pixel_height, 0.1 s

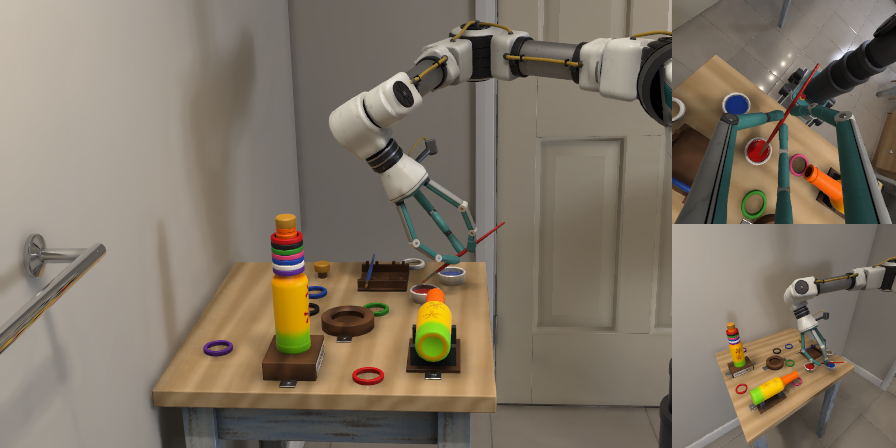R 192 547 1545, 59 81 3, 5 0 -100, 15, tips 0 -6 199, 16 8 199, -16 8 199. Camera 636, -1 30 95, 100 5 0

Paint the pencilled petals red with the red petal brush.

R460251087500500500485t500511496i500492499m500493499
